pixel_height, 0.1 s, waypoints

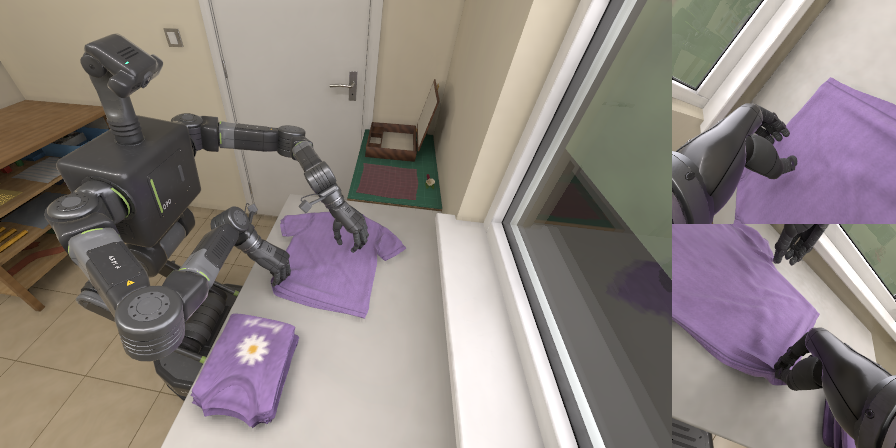R -167 707 573, -5 100 0, 99 5 -15, 0, tips 15 41 125, 21 51 126, 7 53 126, -12 47 122, -27 49 109. L 39 656 649, -2 100 1, -86 -2 51, 33, tips 15 -23 125, 21 -71 126, 4 -71 125, -12 -72 122, -28 -73 109. Base. Camera 749, 1 66 75, 100 -1 0

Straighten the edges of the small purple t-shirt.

R277274043500500501500t507544471i497473485m498485492r500501500l500501500 L339234096501496502501t500500500i500499500r500501500l500500500 B500500500
